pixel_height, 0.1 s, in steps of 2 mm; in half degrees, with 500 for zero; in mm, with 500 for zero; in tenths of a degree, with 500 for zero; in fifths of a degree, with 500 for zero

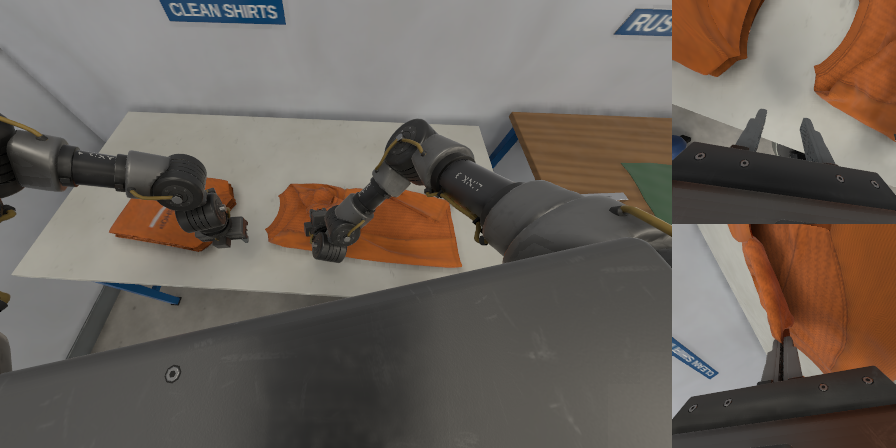R -77 688 402, -29 53 80, -2 83 -56, 3. L -291 624 282, -7 98 16, 99 5 10, 48. Base. Head -12 62. Camera 766, 0 88 47, 100 0 0

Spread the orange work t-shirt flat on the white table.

R312215036500500500497 L234238071 B500500500
